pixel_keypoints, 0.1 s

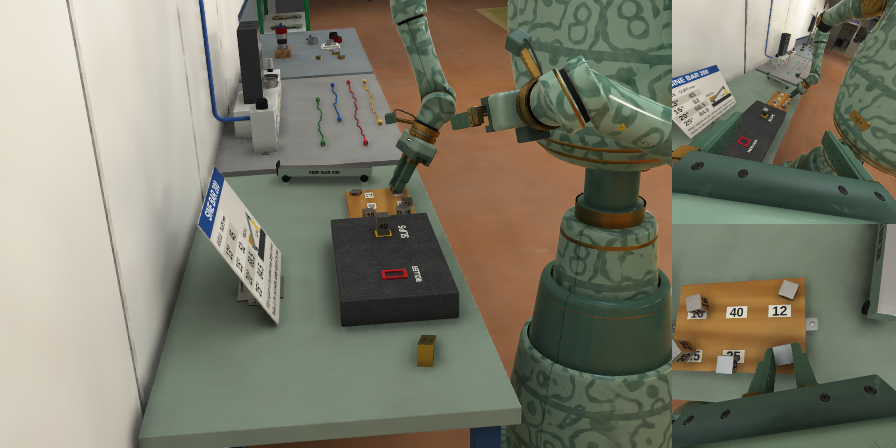R 142 -91 1868, -43 87 23, -26 -36 90, 23. L 229 -156 1149, -25 -2 97, 95 -20 24, 110. Base. Camera 674, -6 -92 -39

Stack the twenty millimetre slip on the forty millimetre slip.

R583370500562442501557436498 L699321500 B500500500
